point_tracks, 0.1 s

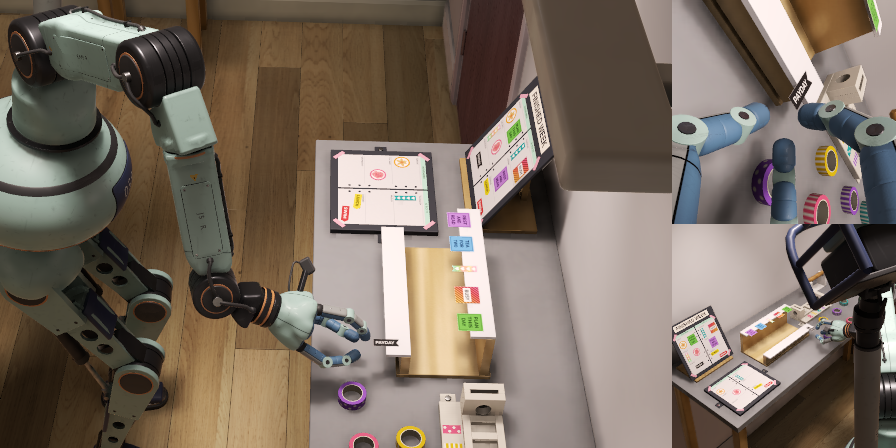R 31 189 1803, 87 36 35, 25 31 -92, 24, tips 0 -20 146, 17 10 147, -17 10 147. Base. Camera 1467, 4 -71 -70
0: (288.4, 315.8, 1.761)
1: (350.5, 334.9, 1.823)
2: (357.6, 345.9, 1.783)
3: (0.000, -0.020, 0.146)
4: (0.017, 0.010, 0.147)
5: (-0.017, 0.010, 0.147)
base: (0.000, 0.000, 0.000)

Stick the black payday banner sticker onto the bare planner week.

0: (296.0, 318.1, 1.766)
1: (359.6, 336.6, 1.823)
2: (365.3, 345.7, 1.789)
3: (0.000, -0.015, 0.146)
4: (0.013, 0.007, 0.147)
5: (-0.012, 0.007, 0.147)
